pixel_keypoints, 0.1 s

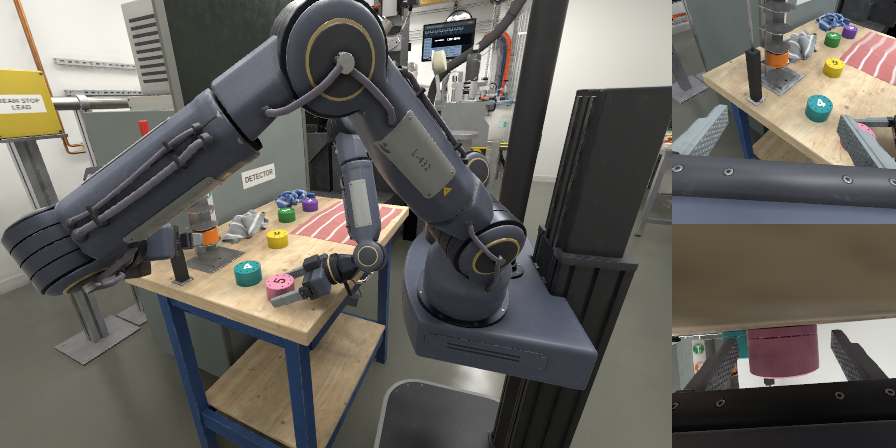R -126 152 728, -91 36 22, -7 38 -92, 92. L -297 32 523, -14 3 99, 99 -9 15, 110. Base. Camera 1247, -3 -93 -37

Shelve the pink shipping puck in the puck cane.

R492570500451577496440614505 L287531500
